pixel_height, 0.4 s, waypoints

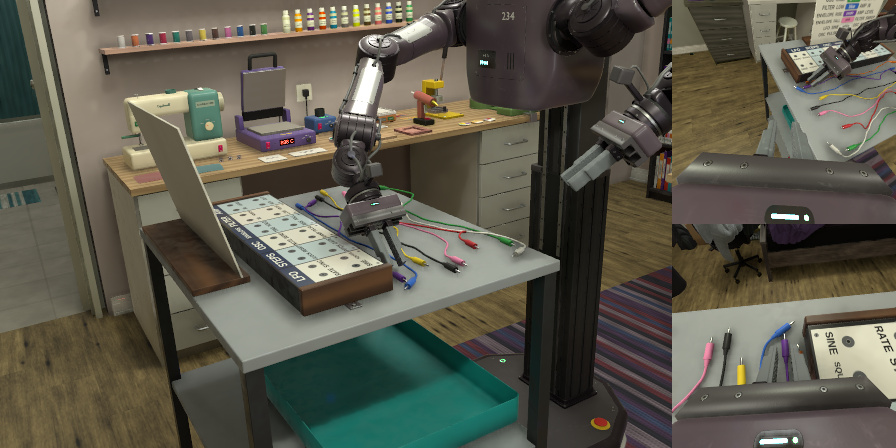R 76 459 1079, 33 71 -63, -89 0 -46, 17. L 354 294 974, -77 63 -1, -3 -3 100, 20. Base. Camera 491, -2 33 94, 100 6 0

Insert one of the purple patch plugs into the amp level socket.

R396268019499499500500 L572177197500500500500 B500500500
